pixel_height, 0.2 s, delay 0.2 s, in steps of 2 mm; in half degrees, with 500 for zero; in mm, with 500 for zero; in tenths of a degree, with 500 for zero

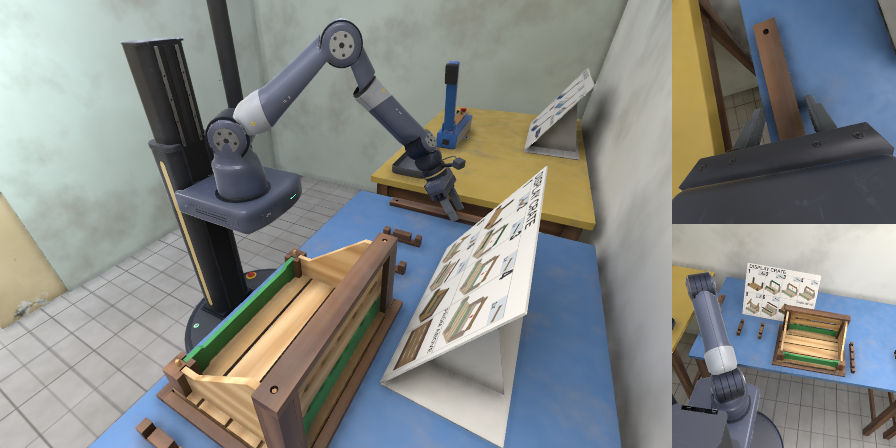R 341 509 813, 50 81 -29, -50 0 -87, 59. Base. Camera 1293, -2 56 83, 100 3 0

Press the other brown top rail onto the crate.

R455212389500500500495 B500500500
